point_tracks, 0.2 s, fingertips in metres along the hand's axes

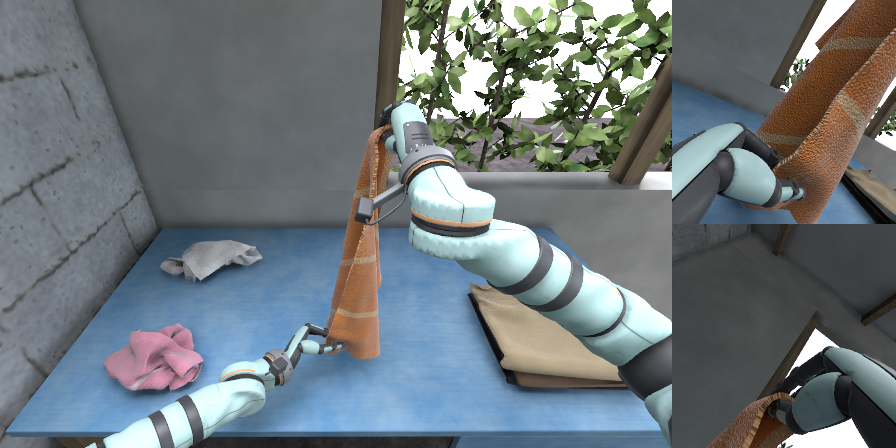R 72 -137 472, -19 -22 96, 3 -97 -22, 0, tips 14 37 103, 17 46 105, 1 45 105. L 4 240 657, 97 14 20, 8 60 -80, 0, tips 13 -32 106, 18 -42 105, 3 -44 107. Base. Head 0 32. Camera 1489, 0 -83 -56
0: (420.6, 123.1, 0.357)
1: (384.0, 136.3, 0.474)
2: (384.8, 122.1, 0.469)
3 thumb: (0.014, 0.037, 0.103)
4 index: (0.017, 0.046, 0.105)
5 middle: (0.001, 0.045, 0.105)
10: (278.0, 336.5, 0.633)
11: (337.6, 344.9, 0.649)
12: (336.7, 336.2, 0.665)
13 thumb: (0.013, -0.032, 0.106)
14 index: (0.018, -0.042, 0.105)
15 middle: (0.003, -0.044, 0.107)
base: (0.000, 0.000, 0.000)
head: (0.001, 0.550)

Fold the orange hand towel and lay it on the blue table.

0: (431.0, 129.2, 0.358)
1: (390.4, 142.3, 0.475)
2: (391.3, 128.2, 0.471)
3 thumb: (0.019, 0.073, 0.078)
4 index: (0.015, 0.018, 0.089)
5 middle: (0.005, 0.032, 0.097)
10: (268.9, 334.8, 0.621)
11: (328.5, 343.4, 0.647)
12: (327.6, 334.4, 0.662)
13 thumb: (0.020, -0.076, 0.076)
14 index: (0.014, -0.014, 0.087)
15 middle: (0.005, -0.026, 0.096)
head: (0.003, 0.551)
